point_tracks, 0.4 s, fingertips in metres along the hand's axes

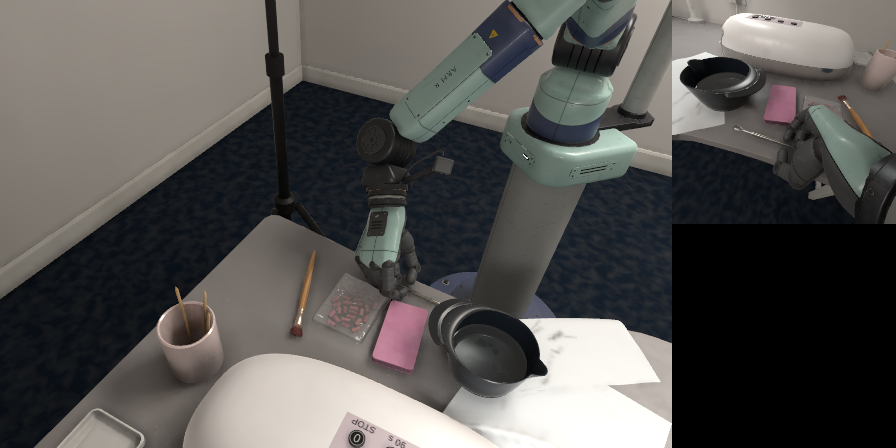R 115 107 746, 41 83 38, -54 56 -64, 5, tips 17 32 106, 18 61 108, 6 43 74, -10 40 66, -21 39 60. Camera 573, 2 -74 -67
0: (379.3, 227.7, 0.700)
1: (410.5, 284.9, 0.754)
2: (403.6, 295.0, 0.738)
3 thumb: (0.017, 0.032, 0.106)
4 index: (0.018, 0.061, 0.108)
5 middle: (0.006, 0.043, 0.074)
6 ring: (-0.010, 0.040, 0.066)
7 little: (-0.021, 0.039, 0.060)

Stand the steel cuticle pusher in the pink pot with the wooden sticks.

0: (379.2, 227.8, 0.700)
1: (409.8, 285.8, 0.753)
2: (404.2, 294.0, 0.740)
3 thumb: (0.017, 0.037, 0.106)
4 index: (0.019, 0.053, 0.108)
7 little: (-0.020, 0.039, 0.060)
